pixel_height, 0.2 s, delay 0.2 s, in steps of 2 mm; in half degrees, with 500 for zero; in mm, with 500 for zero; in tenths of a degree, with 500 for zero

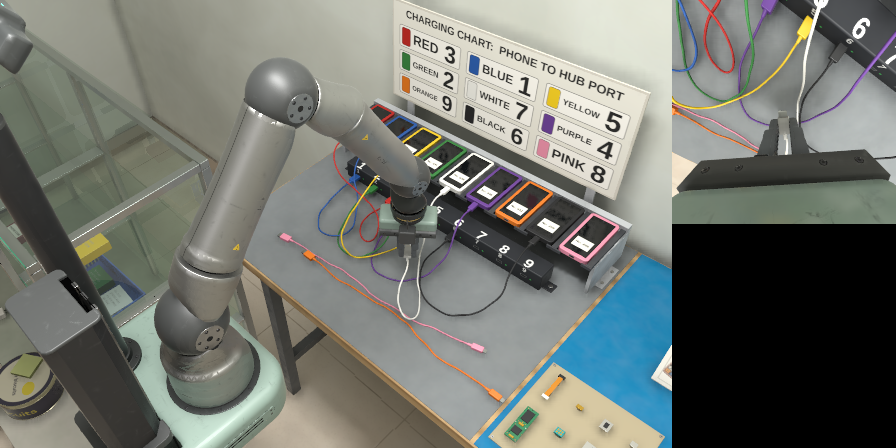R 80 986 892, 1 100 9, 99 1 -14, 15. Base. Camera 1879, -5 71 70, 100 7 0

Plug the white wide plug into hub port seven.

R445253439500554500485
